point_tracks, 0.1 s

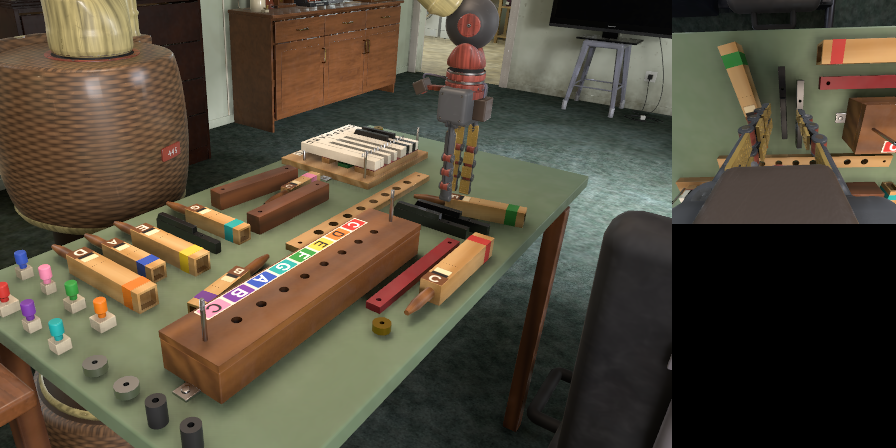R 210 -70 1036, -2 90 44, -58 34 -74, 41. Base. Camera 468, 3 -90 -44
0: (459.6, 118.7, 0.984)
1: (459.0, 179.3, 1.058)
2: (444.3, 189.2, 1.013)
base: (0.000, 0.000, 0.000)

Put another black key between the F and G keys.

0: (458.8, 118.9, 0.984)
1: (458.2, 179.5, 1.058)
2: (443.5, 189.4, 1.013)
